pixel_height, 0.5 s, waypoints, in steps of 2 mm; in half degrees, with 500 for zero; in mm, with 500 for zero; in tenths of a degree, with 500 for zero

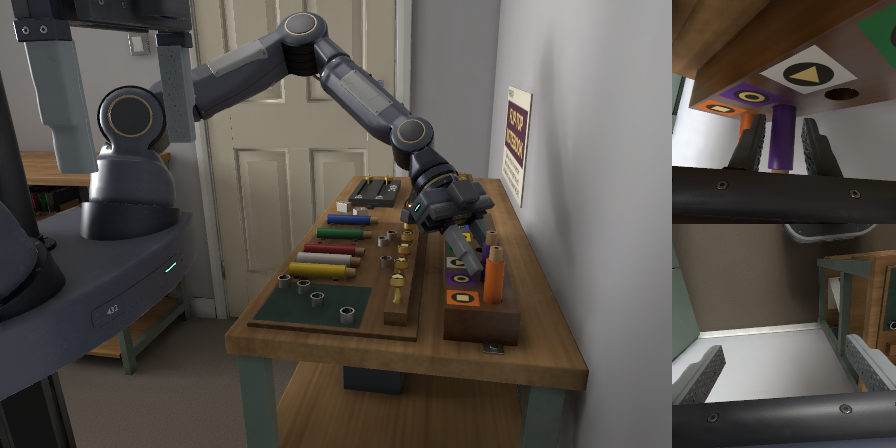R -142 44 338, 0 100 0, 22 0 98, 110. L 199 265 609, 36 64 -68, 88 0 47, 32. Base. Camera 1136, -1 32 95, 100 3 0

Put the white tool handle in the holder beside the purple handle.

R136137546500500500500 L447235447523486529500 B500500500
